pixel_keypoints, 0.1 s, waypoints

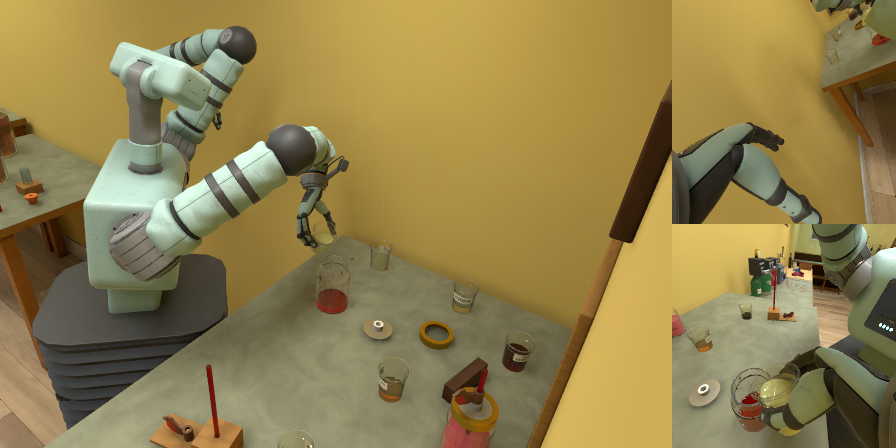R -28 28 1117, 46 87 16, -72 47 -51, 45, tips 13 13 105, 17 72 106, 3 70 105. L -399 -288 1429, -5 86 51, -98 6 -19, 81, tips 13 10 103, 18 -89 104, 3 -89 105. Camera 759, 5 -86 -51

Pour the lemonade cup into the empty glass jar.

R462448502495509497478524504t500508499i500501500m500493499 L361292501347354501382353501
